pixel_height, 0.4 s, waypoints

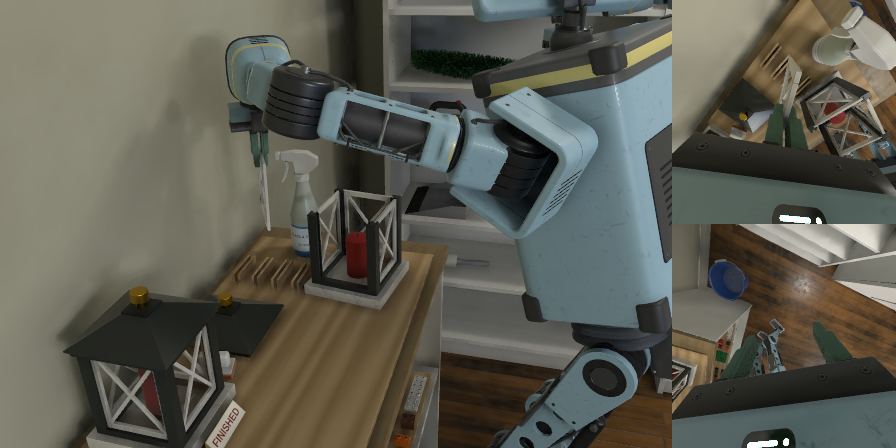R 564 444 1676, 0 100 1, 95 0 31, 77. L -177 484 1267, -2 100 2, 97 2 23, 5. Base. Camera 783, -2 45 89, 100 5 0

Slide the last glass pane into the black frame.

R562075339 L282132365503457500495
